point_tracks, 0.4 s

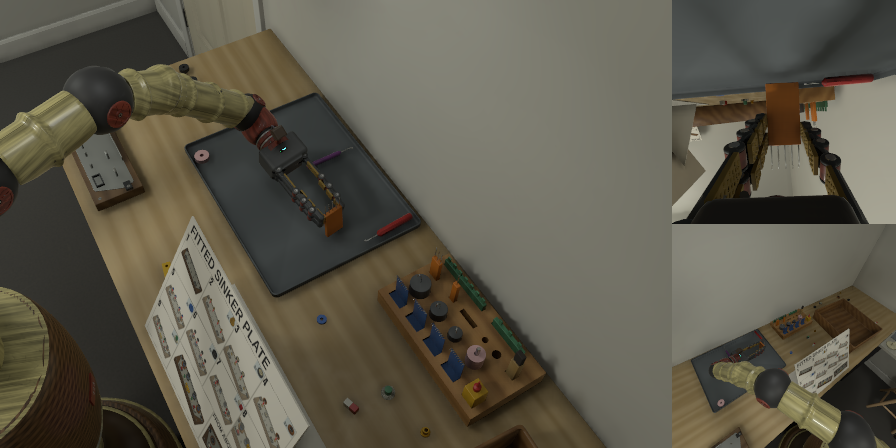R -19 -32 1396, 62 75 -24, 78 -55 31, 41. Base. Camera 1196, -1 -58 -81
0: (290.6, 164.8, 1.424)
1: (314.1, 215.3, 1.387)
2: (337.2, 199.4, 1.406)
base: (0.000, 0.000, 0.000)

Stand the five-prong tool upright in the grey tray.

0: (290.0, 167.9, 1.431)
1: (316.4, 215.4, 1.390)
2: (335.1, 202.7, 1.409)
